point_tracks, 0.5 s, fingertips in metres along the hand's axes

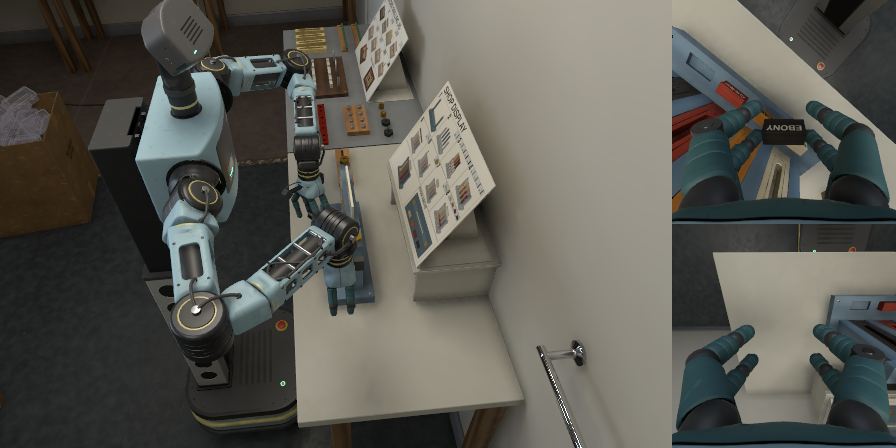R 10 159 1135, 4 68 73, -9 -73 68, 60, tips 19 -38 131, 19 38 131, -19 38 131, -19 -38 131. L -72 -25 1476, 2 80 60, -68 -43 59, 45, tips 18 31 131, 19 -30 131, -19 -31 131, -19 31 131. Base. Camera 1180, -4 -68 -73
0: (337.4, 260.7, 1.048)
1: (341.2, 309.6, 1.108)
2: (337.6, 280.1, 1.163)
3 thumb: (0.019, -0.038, 0.131)
4 index: (0.019, 0.038, 0.131)
5 middle: (-0.019, 0.038, 0.131)
6 ring: (-0.019, -0.038, 0.131)
10: (308.0, 179.2, 1.404)
11: (303.1, 209.8, 1.495)
12: (317.6, 219.2, 1.456)
13 thumb: (0.018, 0.031, 0.131)
14 index: (0.019, -0.030, 0.131)
15 middle: (-0.019, -0.031, 0.131)
16 ring: (-0.019, 0.031, 0.131)
base: (0.000, 0.000, 0.000)

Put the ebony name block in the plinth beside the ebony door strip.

0: (337.3, 261.2, 1.047)
1: (341.1, 310.0, 1.108)
2: (337.5, 280.4, 1.162)
10: (307.3, 228.9, 1.327)
11: (321.7, 251.7, 1.427)
12: (324.5, 267.6, 1.377)
13 thumb: (0.019, 0.031, 0.131)
14 index: (0.019, -0.031, 0.131)
15 middle: (-0.019, -0.024, 0.130)
16 ring: (-0.019, 0.024, 0.129)
